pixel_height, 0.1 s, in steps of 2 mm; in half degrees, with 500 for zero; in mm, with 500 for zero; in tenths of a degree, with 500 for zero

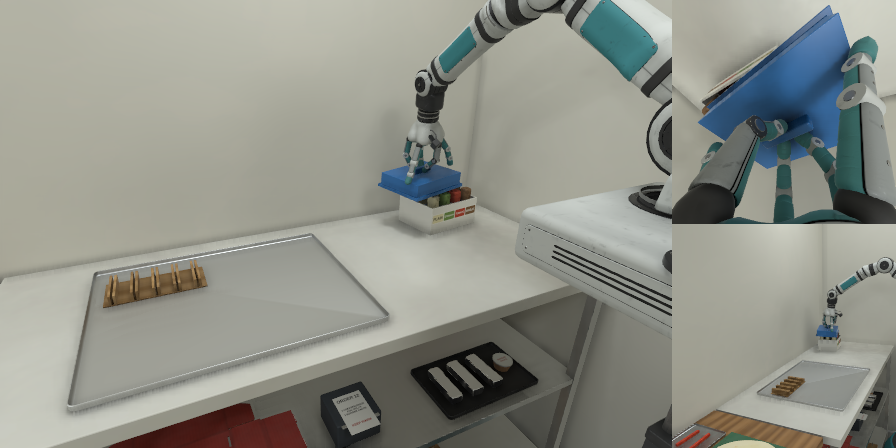R 260 320 1186, 3 98 20, -63 -14 77, 17, tips 0 -7 145, 102 -33 139, 12 17 146, -12 17 145, -89 -29 145. Base. Camera 1375, 0 39 92, 100 0 0

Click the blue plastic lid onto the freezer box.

R434165527500510500485t500521484i498501501m490482489r508480489l500500500 B500500500
